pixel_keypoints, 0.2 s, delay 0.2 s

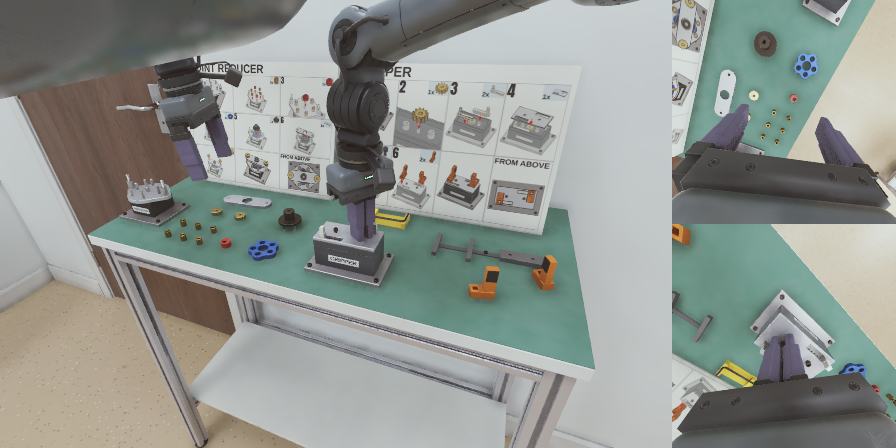R 43 11 624, 6 85 53, -87 30 -39, 7. L -228 -115 681, 18 84 50, -16 53 -83, 94. Base. Camera 415, -5 -85 -52

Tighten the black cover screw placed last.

R523409501530507493518509507 L350305500 B500500500
